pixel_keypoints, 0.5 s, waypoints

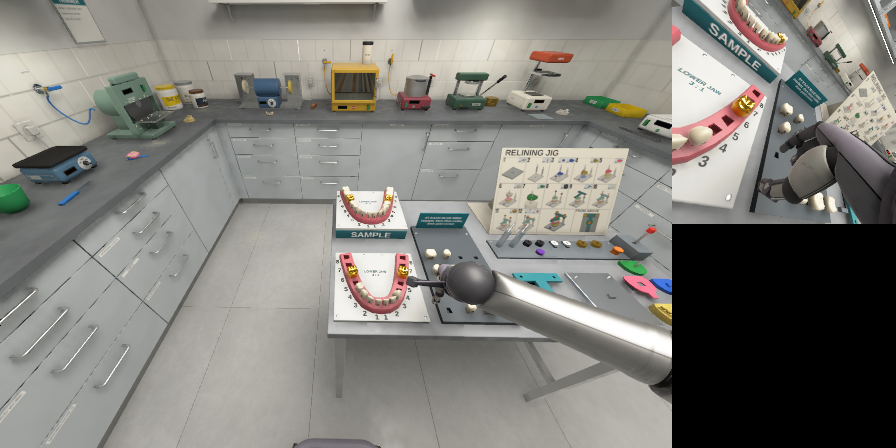R 252 167 561, -1 75 67, 42 -60 68, 28, tips 13 12 104, 12 67 106, 5 37 62, -8 34 55. Base. Camera 567, 0 -74 -67

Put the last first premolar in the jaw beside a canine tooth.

R662571490642625495635603490t500500500i500500500m500500500r500500499
